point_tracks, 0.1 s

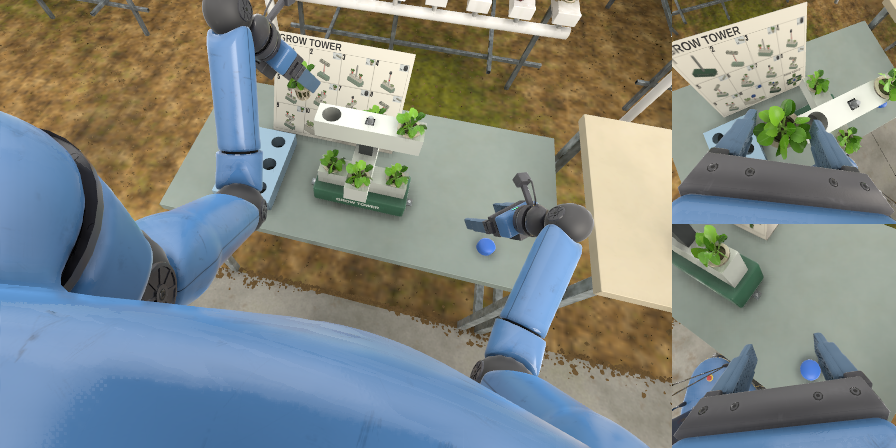R 373 -20 823, -26 -8 96, 89 -42 20, 80. L -76 -327 719, 42 3 91, 65 68 -33, 74. Base. Camera 891, 0 -44 -90
0: (522.3, 218.6, 0.708)
1: (467.7, 223.6, 0.813)
2: (499.3, 207.0, 0.834)
10: (266.9, 44.8, 0.610)
11: (313.8, 85.1, 0.704)
12: (287.4, 62.3, 0.735)
base: (0.000, 0.000, 0.000)

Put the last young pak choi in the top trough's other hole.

0: (522.5, 218.6, 0.708)
1: (467.8, 223.6, 0.813)
2: (499.5, 207.1, 0.833)
10: (281.4, 50.8, 0.604)
11: (326.7, 90.6, 0.697)
12: (299.8, 67.7, 0.728)
